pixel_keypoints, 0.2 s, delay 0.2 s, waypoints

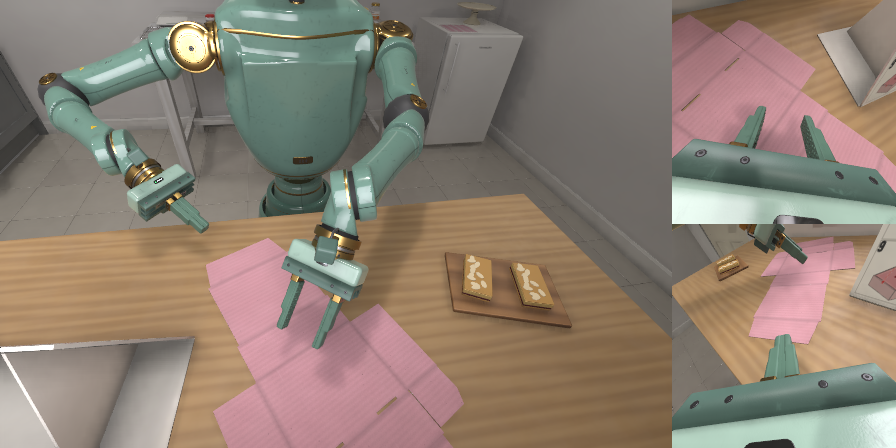R -257 2 618, 75 66 0, -51 58 -63, 0. L -50 153 474, -36 93 5, -88 -36 33, 50. Base. Camera 491, 5 -74 -67

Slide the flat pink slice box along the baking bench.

R337439493389496499382505498 L495540501 B500500500
